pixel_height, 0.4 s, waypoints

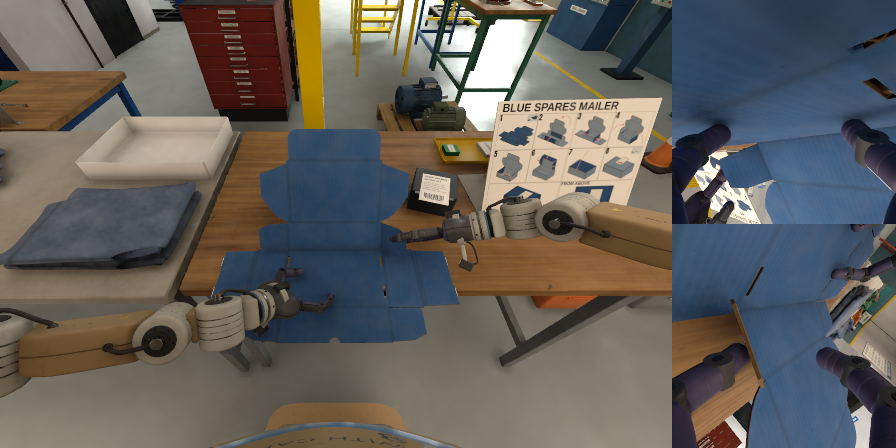R 149 487 379, -87 47 16, -48 -71 -51, 47, tips 0 -33 147, 0 31 147. L -50 550 298, 54 60 59, -74 0 67, 79, tips 0 49 145, 0 -46 146. Base. Head 0 49. Camera 565, 0 75 66, 100 0 0

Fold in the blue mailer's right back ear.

R378241089500500500498t500502500i500500500 L313286005499500502498t500497501i500500501 B500500500
